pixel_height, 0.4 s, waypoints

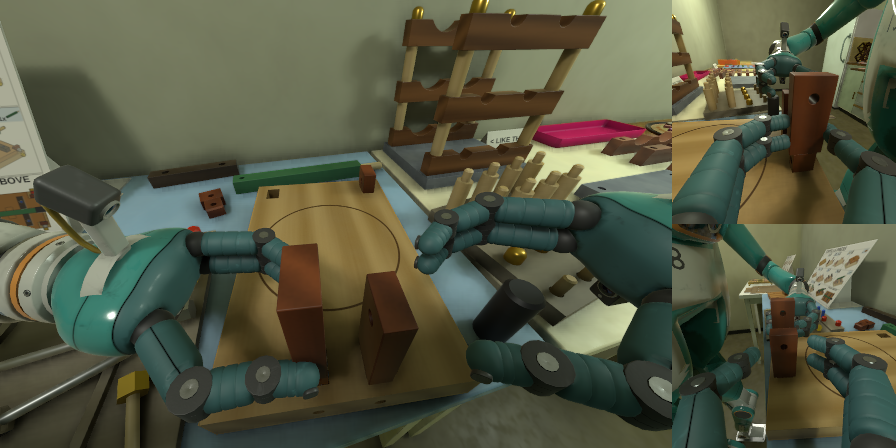R 76 120 77, -97 22 -9, -10 -3 99, 51, tips 0 -35 145, 12 33 146, -12 33 146. L -23 145 91, 99 11 -4, -4 2 -100, 32, tips 0 49 146, 12 -1 141, -12 1 138. Base. Head 0 40. Camera 244, 0 64 77, 100 0 0

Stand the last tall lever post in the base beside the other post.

R462293124500500500501t500500500i500500500m500500500 L307314073500500500485t500470496i500508495m500525479 B500500500 E500500
